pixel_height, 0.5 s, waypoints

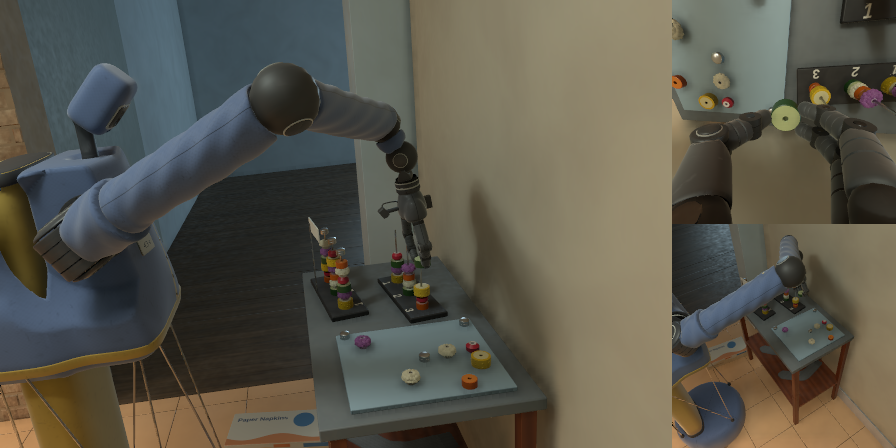R 171 530 1319, 14 99 1, -11 1 99, 32, tips 0 -27 176, 15 27 178, -15 26 177. Base. Camera 736, -3 31 95, 100 9 0

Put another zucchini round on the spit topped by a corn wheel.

R418235232500485500485t500508498i500494498m500495499 B500500500
